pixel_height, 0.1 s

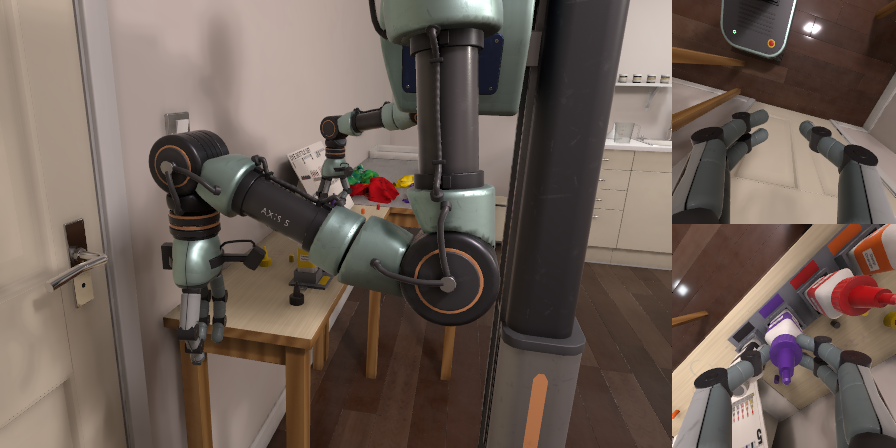R 2 370 1443, 0 100 0, -79 0 -61, 25, tips 0 -21 145, 12 21 146, -12 21 146. L -166 330 565, 0 100 0, -3 0 -100, 34, tips 0 26 145, 12 -25 146, -12 -25 146. Base. Camera 513, 1 28 96, 100 -2 0

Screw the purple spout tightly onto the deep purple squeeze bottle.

R333205142500556500486t500529485i500476490m500475490 L202340183500500500501t500501500i500500500m500500500 B500500500
